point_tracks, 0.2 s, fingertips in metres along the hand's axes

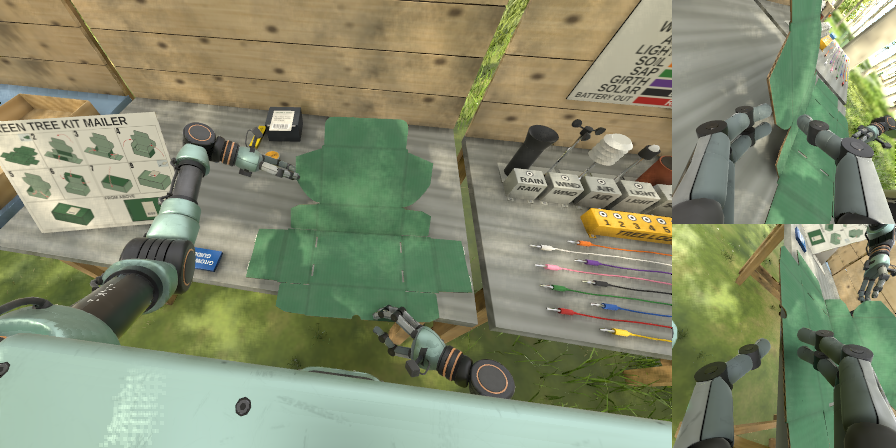R 105 235 626, -74 -25 62, 6 -95 -31, 30, tips 0 -24 146, 12 23 146, -12 23 147. L -119 -136 725, 89 24 39, 30 35 -89, 28, tips 0 23 145, 12 -22 147, -12 -22 147. Base. Head 7 56. Camera 660, 0 -56 -83
0: (428.6, 350.1, 0.551)
1: (378.5, 331.0, 0.634)
2: (380.8, 313.5, 0.618)
3 thumb: (0.000, -0.024, 0.146)
4 index: (0.012, 0.023, 0.146)
5 middle: (-0.012, 0.023, 0.147)
10: (246.8, 158.2, 0.678)
11: (292.9, 174.8, 0.703)
12: (290.2, 171.5, 0.746)
13 thumb: (0.000, 0.023, 0.145)
14 index: (0.012, -0.022, 0.147)
15 middle: (-0.012, -0.022, 0.147)
base: (0.000, 0.000, 0.000)
head: (0.120, 0.980)

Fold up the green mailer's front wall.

0: (428.6, 350.0, 0.551)
1: (378.5, 331.0, 0.634)
2: (380.8, 313.5, 0.618)
10: (239.1, 159.4, 0.672)
11: (286.0, 175.2, 0.702)
12: (283.3, 172.0, 0.742)
13 thumb: (0.000, 0.022, 0.145)
14 index: (0.012, -0.020, 0.147)
15 middle: (-0.012, -0.020, 0.147)
head: (0.118, 0.980)
